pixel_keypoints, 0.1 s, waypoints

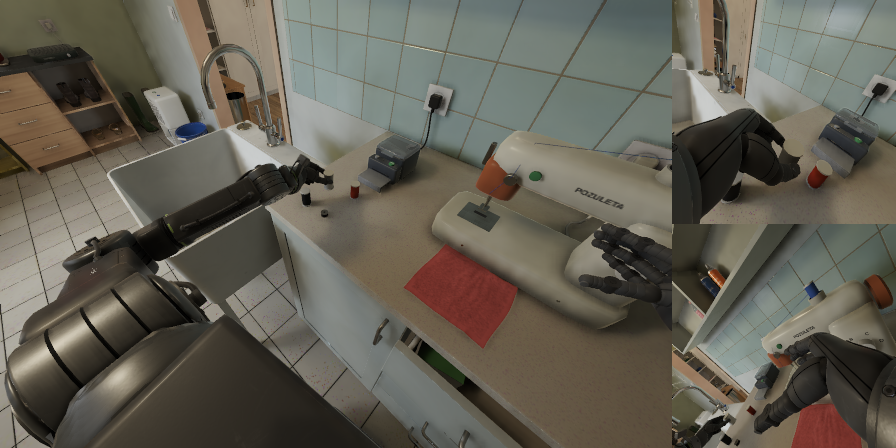R 317 37 299, -69 -42 59, 71 -54 46, 81, tips 13 -10 103, 18 89 104, 3 90 105, -11 90 102, -24 88 86. L -24 -127 678, 80 18 58, 31 70 -64, 13, tips 12 -21 104, 13 -56 105, 6 -37 54, -8 -34 49, -18 -34 44. Camera 499, 0 -68 -74

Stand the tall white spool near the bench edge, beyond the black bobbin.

R896642499 L470440407514470402513462393t501486496i502514496m500499499r500499499l500499499
